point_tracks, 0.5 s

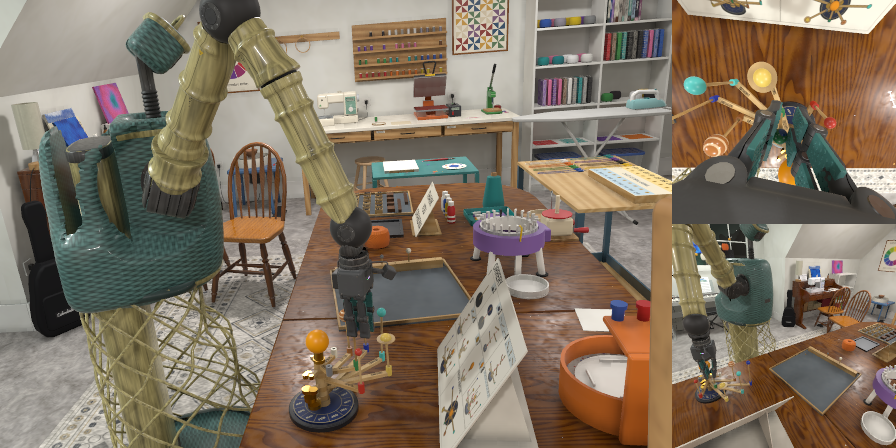R 54 224 1193, 10 94 32, -35 33 -88, 18. Base. Camera 1560, -8 -94 -32
0: (354.6, 275.2, 1.155)
1: (362.1, 321.0, 1.210)
2: (356.7, 329.6, 1.177)
base: (0.000, 0.000, 0.000)

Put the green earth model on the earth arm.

0: (354.4, 278.1, 1.158)
1: (360.7, 325.6, 1.204)
2: (357.8, 330.3, 1.187)
